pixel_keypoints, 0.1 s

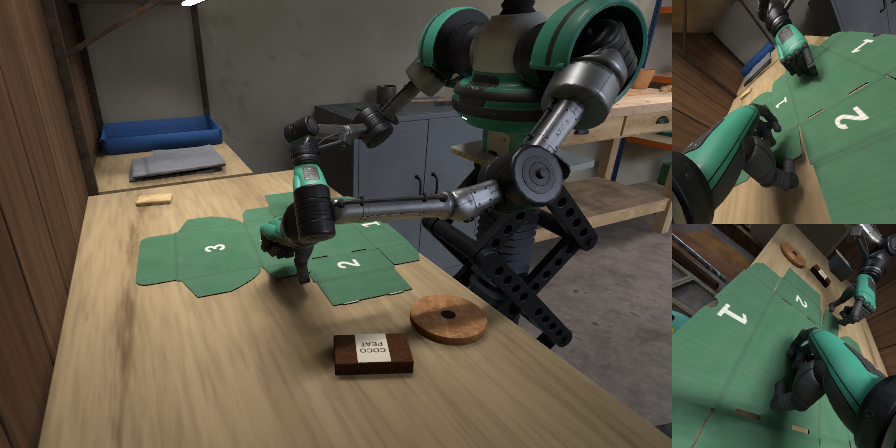R -37 3 997, 1 92 39, 25 38 -89, 27, tips 15 17 106, 16 75 107, 6 44 74, -10 40 66, -21 39 60. L -74 74 781, -10 78 61, 39 60 -70, 30, tips 16 -15 107, 16 -76 107, 6 -44 74, -10 -40 66, -21 -39 60. Base. Camera 1241, -1 -92 -40

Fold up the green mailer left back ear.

R481431507481500510486513504t501498501i499503501m500500500r500500499l501500499 L455452512458548510450525506t500498499i499500500m500500499l501500499 B500500500
